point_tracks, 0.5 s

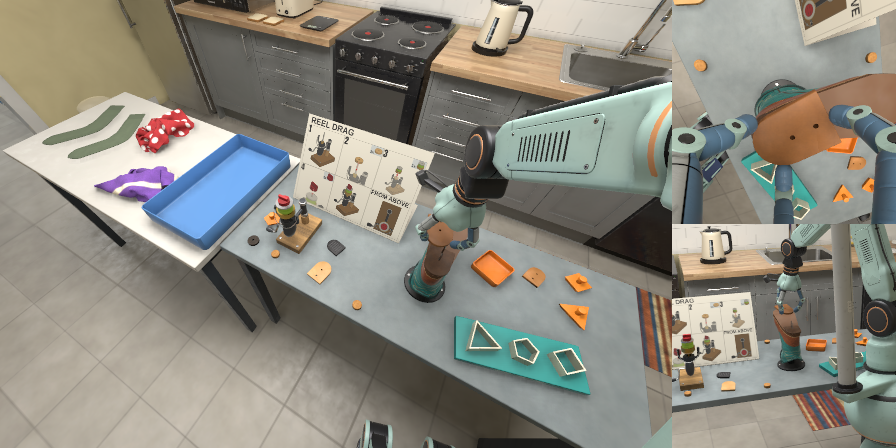R 231 19 608, 0 47 88, 97 -23 12, 68, tips 0 -36 147, 46 27 147, -32 18 146. Base. Camera 1517, 0 -61 -79
0: (461.6, 202.1, 0.502)
1: (421.1, 236.0, 0.603)
2: (457.9, 226.8, 0.613)
3: (0.000, -0.036, 0.147)
4: (0.046, 0.027, 0.147)
5: (-0.032, 0.018, 0.146)
base: (0.000, 0.000, 0.000)

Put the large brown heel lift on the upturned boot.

0: (498.2, 197.6, 0.491)
1: (455.1, 237.3, 0.585)
2: (489.0, 236.1, 0.586)
3: (0.000, -0.035, 0.146)
4: (0.044, 0.026, 0.147)
5: (-0.030, 0.017, 0.146)
